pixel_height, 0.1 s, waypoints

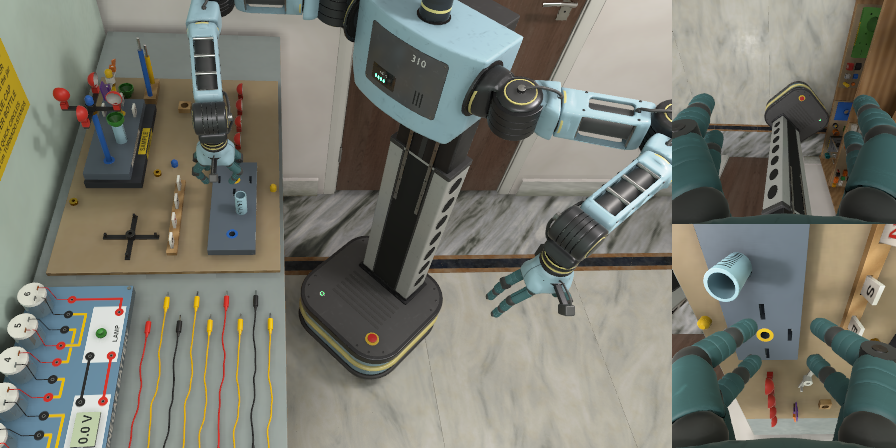R -195 1015 919, -2 98 20, -100 -1 -8, 43, tips 19 -30 131, 19 30 131, -19 29 131, -19 -29 131. L 442 901 532, 0 100 0, -100 0 -10, 112, tips 19 66 131, 19 -66 131, -19 -66 131, -19 66 131. Base. Camera 1139, 7 79 61, 100 -8 0

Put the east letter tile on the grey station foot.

R184164104500500500499t500500500i500500500m500500500r500500500 L526300239499501500500 B500500500
